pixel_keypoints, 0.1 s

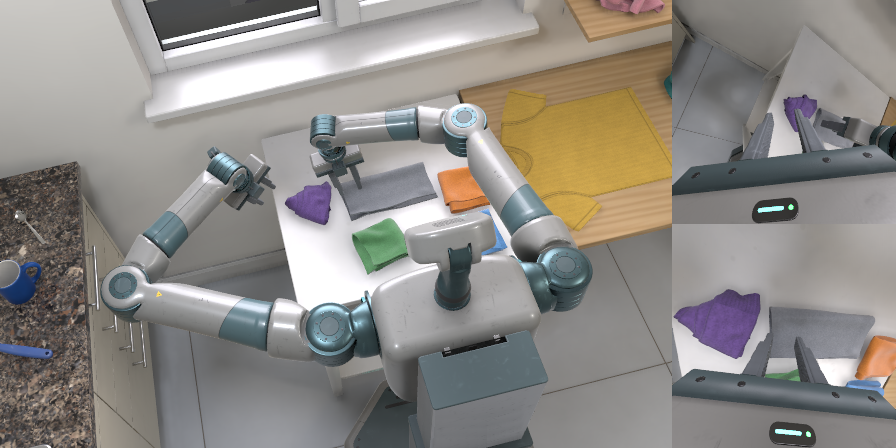R 37 -102 2046, 25 47 84, 94 -32 -10, 40. L -183 -80 1920, 24 14 96, 60 -80 -4, 40. Base. Camera 2536, -8 -52 -85

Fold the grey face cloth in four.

R502409501502449501523439500 L412439500 B500500500
